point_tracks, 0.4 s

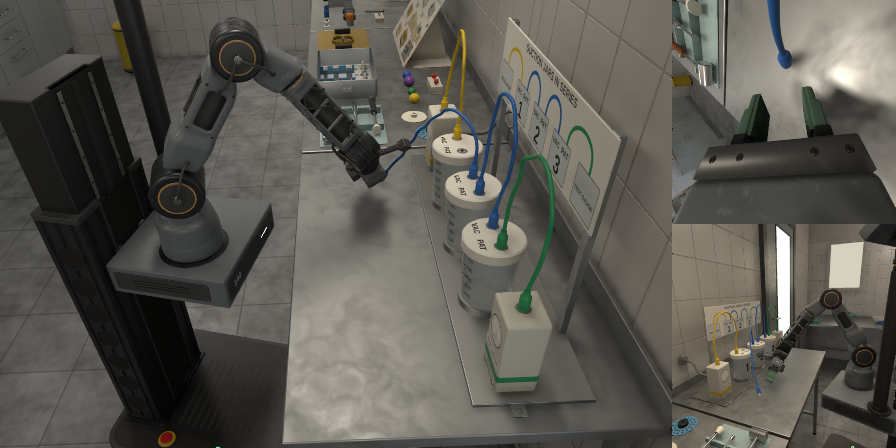R 86 -130 1360, 18 18 97, 52 82 -25, 42. Base. Camera 795, -5 -79 -61
0: (362.6, 157.8, 1.244)
1: (362.4, 162.0, 1.368)
2: (375.6, 181.6, 1.352)
base: (0.000, 0.000, 0.000)

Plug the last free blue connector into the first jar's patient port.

0: (372.1, 159.4, 1.280)
1: (372.7, 164.8, 1.402)
2: (383.5, 181.1, 1.389)
